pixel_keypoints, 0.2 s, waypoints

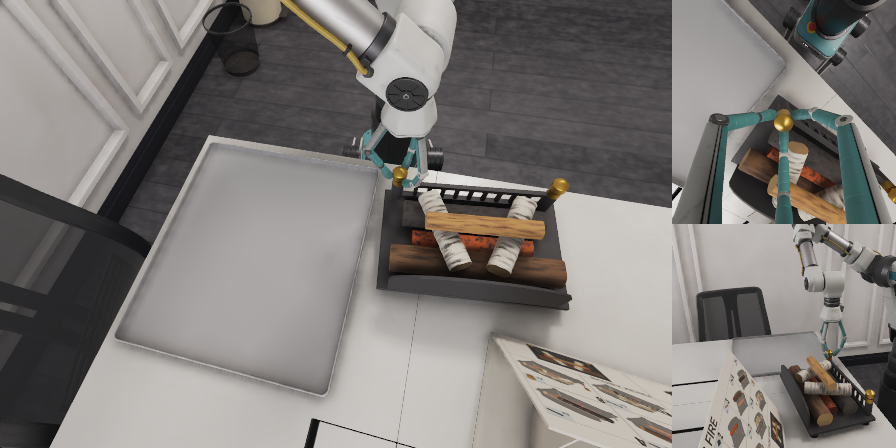R 123 -96 702, 7 46 89, 100 0 -7, 25, tips 0 -19 199, 16 10 199, -17 9 200. Base. Camera 694, -7 -46 -89

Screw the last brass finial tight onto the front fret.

R569361498555424497570424500t500503499i498498500m504497499 B500500500
